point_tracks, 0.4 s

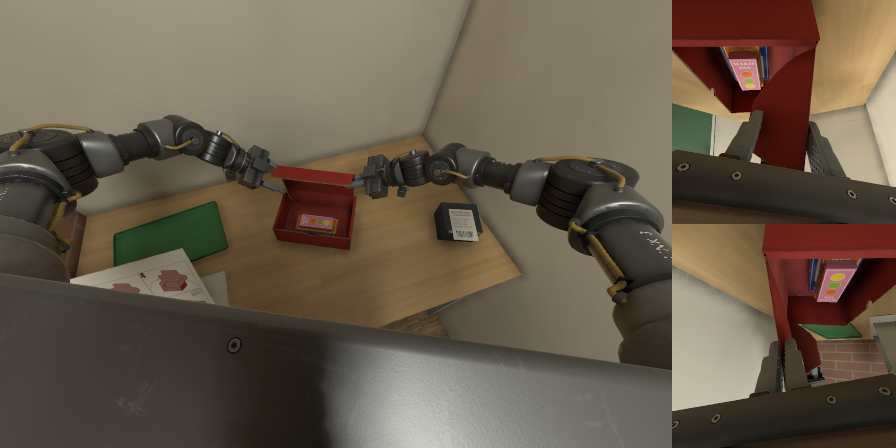R 41 -123 760, -77 7 63, -11 96 -25, 5. L -159 -129 769, 75 31 59, 20 -95 24, 49. Base. Head 8 60. Camera 1565, 0 -50 -87
0: (384.3, 174.3, 0.684)
1: (349.0, 178.1, 0.763)
2: (348.1, 185.9, 0.757)
10: (244.8, 163.0, 0.699)
11: (285.4, 170.4, 0.778)
12: (279.8, 190.9, 0.761)
base: (0.000, 0.000, 0.000)
head: (0.136, 1.053)

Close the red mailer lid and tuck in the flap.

0: (381.0, 205.7, 0.685)
1: (347.3, 195.2, 0.759)
2: (346.6, 201.7, 0.764)
10: (241.9, 195.2, 0.705)
11: (282.8, 186.4, 0.770)
12: (280.2, 208.2, 0.786)
